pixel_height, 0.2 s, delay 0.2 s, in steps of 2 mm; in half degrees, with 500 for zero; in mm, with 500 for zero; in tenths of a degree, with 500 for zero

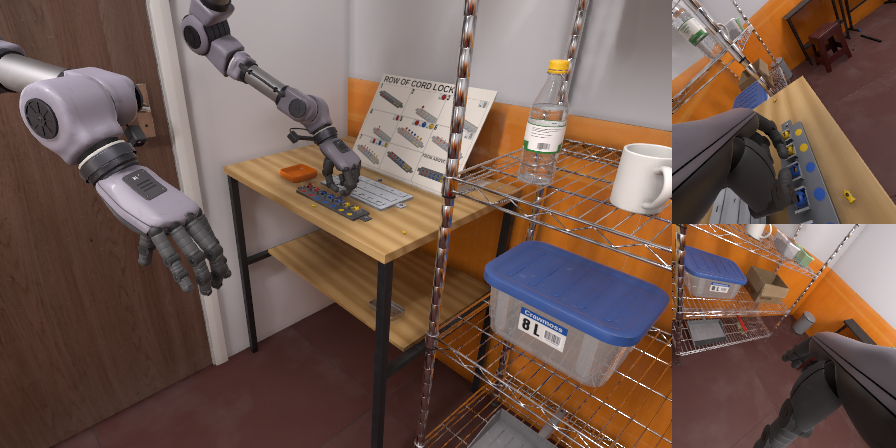R -205 303 478, 0 100 0, 94 0 -35, 96, tips 15 -12 123, 26 105 124, 5 106 125, -16 106 122, -40 102 103. L 7 437 1025, 0 100 0, -75 0 66, 4, tips 15 -33 108, 22 -60 110, 5 -43 74, -11 -40 66, -27 -38 59. Base. Camera 1273, 0 45 89, 100 1 0

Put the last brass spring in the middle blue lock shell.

R180265484t500500500i500500500r500500500 L339192419500500500501t500500500i500500500m500500500r500500500l500500500 B500500500
